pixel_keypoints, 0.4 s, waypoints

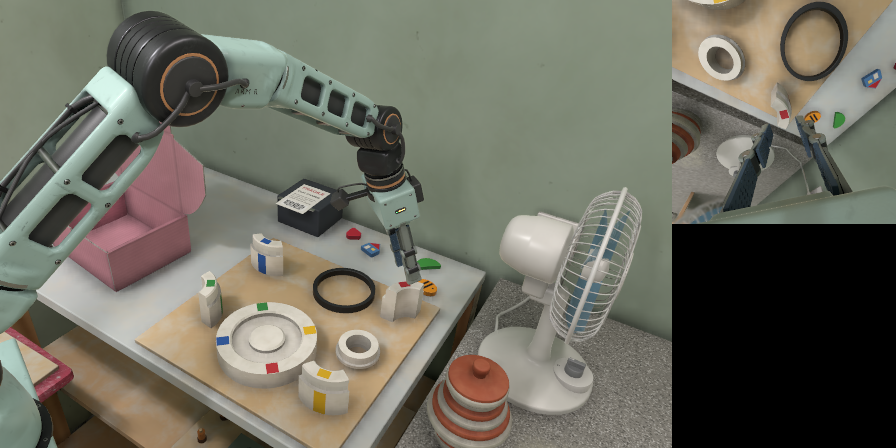R 126 71 973, 25 77 58, -27 -52 81, 43. Camera 711, 5 -84 -54

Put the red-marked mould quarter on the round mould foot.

R553512529571602529560571527
